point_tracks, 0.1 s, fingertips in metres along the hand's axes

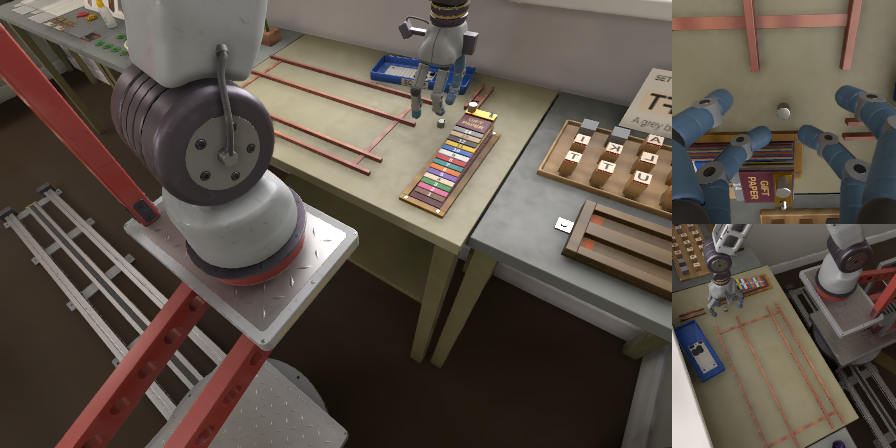R 204 -248 661, 12 61 79, 60 -67 43, 82, tips 18 -49 147, 18 50 147, -18 20 147, -18 -20 146. Base. Camera 1225, -11 -61 -78
0: (444.6, 37.3, 0.566)
1: (423.7, 113.4, 0.639)
2: (447.6, 87.3, 0.683)
3 thumb: (0.018, -0.049, 0.147)
4 index: (0.018, 0.050, 0.147)
5 middle: (-0.018, 0.020, 0.147)
6 ring: (-0.018, -0.020, 0.146)
base: (0.000, 0.000, 0.000)

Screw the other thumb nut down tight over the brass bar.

0: (442.9, 45.9, 0.578)
1: (422.4, 119.7, 0.650)
2: (446.2, 93.5, 0.694)
3 thumb: (0.018, -0.050, 0.147)
5 middle: (-0.018, 0.020, 0.146)
